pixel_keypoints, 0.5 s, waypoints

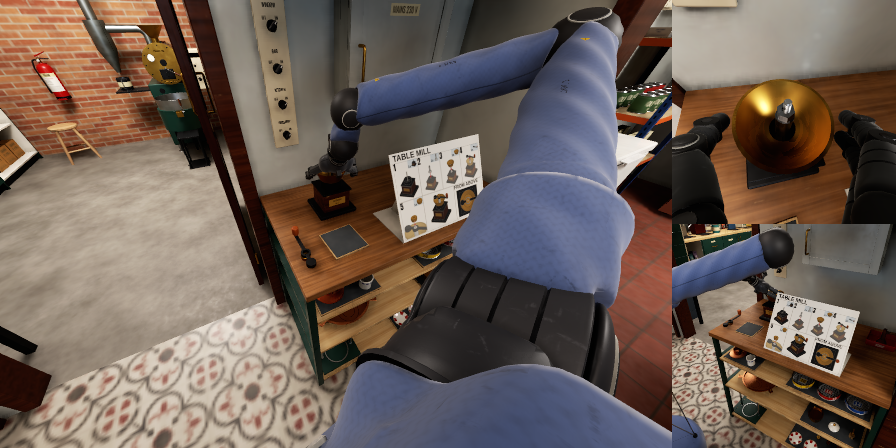R -18 -190 867, -14 5 99, 97 -17 15, 144, tips 0 -84 177, 15 82 178, -15 82 178. Base. Head -46 40. Camera 576, 0 -76 -65

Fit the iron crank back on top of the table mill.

R500391449478412459512405454t500516500i500479500m500477500 B500500500
